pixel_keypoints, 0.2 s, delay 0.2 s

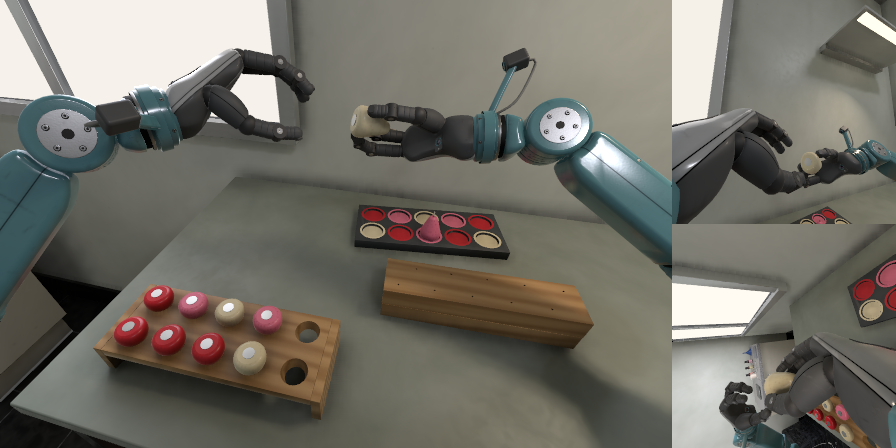R 43 -135 422, -93 -15 -33, -36 17 92, 33, tips 15 22 124, 21 69 125, 4 70 125. L -48 -137 382, 90 24 37, -16 96 -23, 41, tips 16 -18 125, 25 -73 126, 6 -73 125. Base. Head -16 38. Camera 441, 0 -79 -61

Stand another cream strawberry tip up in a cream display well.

R641366535574364589564380555t500511498i500493498m500496499 L335313432424446465449375471t499501500i499497500m500496500 B500500500 E499499
